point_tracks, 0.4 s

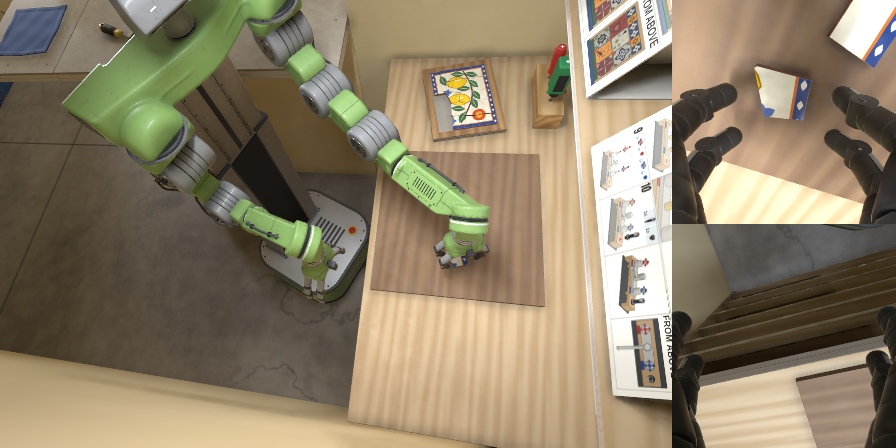R -27 134 1138, 18 38 91, 37 -88 30, 126, tips 18 -74 147, 18 74 147, -18 74 147, -18 -74 147. L 334 84 1127, 18 38 91, 95 -29 -7, 66, tips 19 41 147, 18 -41 147, -18 -41 147, -18 41 147. Base. Camera 2050, -18 -38 -91
0: (315.6, 258.6, 1.030)
1: (314.9, 296.8, 1.117)
2: (335.3, 248.0, 1.160)
3: (0.018, -0.074, 0.147)
4: (0.018, 0.074, 0.147)
5: (-0.018, 0.074, 0.147)
6: (-0.018, -0.074, 0.147)
10: (462.6, 238.4, 1.018)
11: (474.0, 249.3, 1.124)
12: (443.0, 258.5, 1.130)
13: (0.019, 0.041, 0.147)
14: (0.018, -0.041, 0.147)
15: (-0.018, -0.041, 0.147)
16: (-0.018, 0.041, 0.147)
base: (0.000, 0.000, 0.000)

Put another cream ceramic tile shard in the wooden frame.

10: (461.8, 241.3, 1.034)
11: (471.4, 252.3, 1.140)
12: (444.3, 260.3, 1.145)
13: (0.019, 0.036, 0.147)
14: (0.018, -0.036, 0.147)
15: (-0.018, -0.036, 0.147)
16: (-0.018, 0.036, 0.147)
